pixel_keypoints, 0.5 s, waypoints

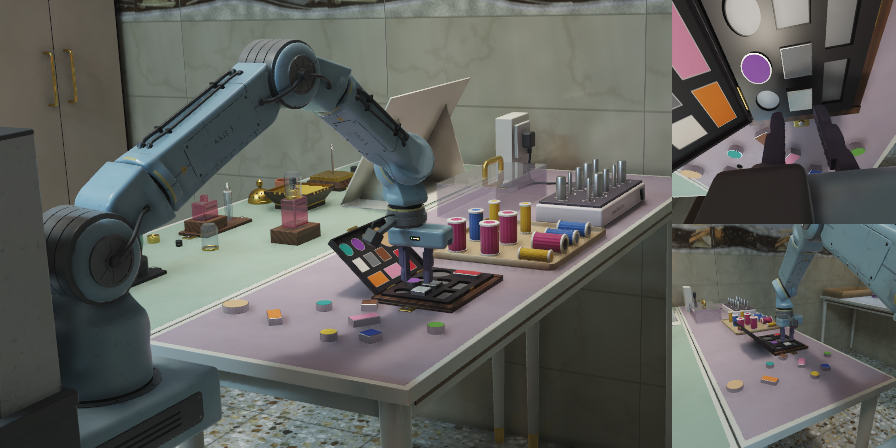R 124 84 1909, 6 97 24, 88 7 -48, 30. Camera 1375, -5 -97 -23

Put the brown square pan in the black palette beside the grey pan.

R529476484518577486550577491
